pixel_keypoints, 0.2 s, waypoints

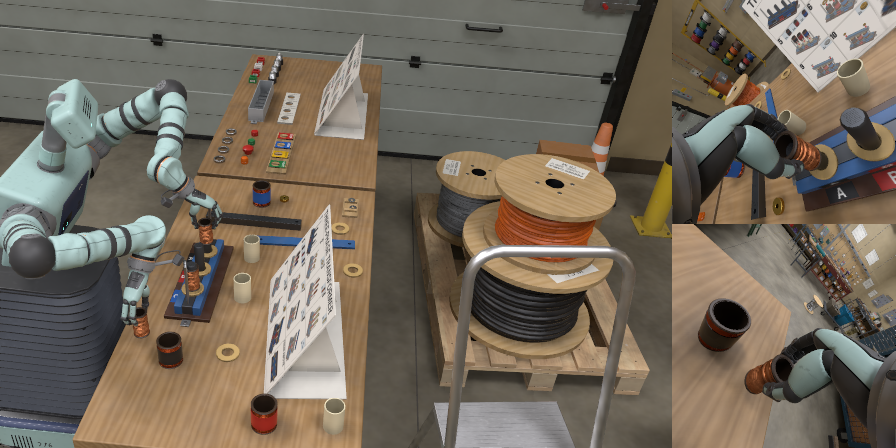R -477 223 1679, -6 82 57, -33 52 -79, 32, tips 13 15 104, 18 60 105, 4 59 105. L -359 3 1918, -6 81 58, -98 6 -19, 32, tips 11 -15 105, 18 -60 106, 3 -59 105. Base. Camera 2085, 6 -82 -58

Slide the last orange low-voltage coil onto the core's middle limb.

R298579500307629496299643503t500515497i500490498m500496499 L369458507364512508378510506t503485497i499510498m501506498 B500500500
